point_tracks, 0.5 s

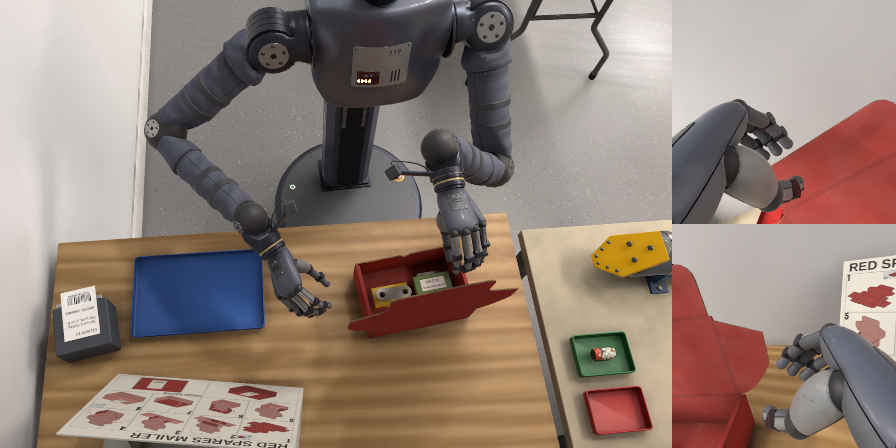R -25 149 1258, 75 45 49, -1 75 -67, 43, tips 15 17 124, 21 75 126, 4 76 126, -13 77 121, -27 78 109. L 227 72 1137, 11 89 45, -19 -42 89, 32, tips 15 -23 124, 21 -70 125, 4 -70 125, -13 -71 122, -27 -73 109. Base. Camera 1383, 4 -41 -91
0: (278.5, 269.7, 1.199)
1: (323.7, 281.0, 1.279)
2: (322.9, 305.5, 1.237)
3: (0.015, 0.017, 0.124)
4: (0.021, 0.075, 0.126)
5: (0.004, 0.076, 0.126)
6: (-0.013, 0.077, 0.121)
7: (-0.027, 0.078, 0.109)
10: (452.1, 204.1, 1.083)
11: (448.5, 254.2, 1.160)
12: (458.4, 267.1, 1.114)
13: (0.015, -0.023, 0.124)
14: (0.021, -0.070, 0.125)
15: (0.004, -0.070, 0.125)
16: (-0.013, -0.071, 0.122)
17: (-0.027, -0.073, 0.109)
base: (0.000, 0.000, 0.000)

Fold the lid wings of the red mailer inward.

0: (267.0, 278.6, 1.210)
1: (322.2, 287.4, 1.259)
2: (314.8, 314.4, 1.226)
7: (-0.027, 0.077, 0.109)
10: (453.0, 203.7, 1.084)
11: (449.2, 253.9, 1.160)
12: (459.0, 266.7, 1.114)
14: (0.021, -0.070, 0.126)
